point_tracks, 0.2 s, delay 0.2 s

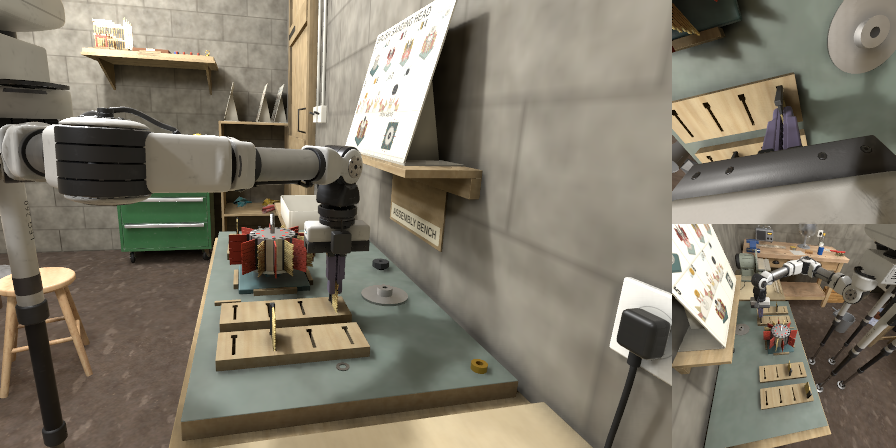R -2 115 749, -4 97 24, 97 -2 22, 2. Base. Camera 377, 3 -97 -24
0: (336.1, 222.4, 0.720)
1: (328.0, 285.6, 0.746)
2: (339.5, 284.9, 0.751)
base: (0.000, 0.000, 0.000)

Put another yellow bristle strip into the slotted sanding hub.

0: (335.9, 202.9, 0.716)
1: (328.4, 267.3, 0.742)
2: (339.0, 266.7, 0.747)
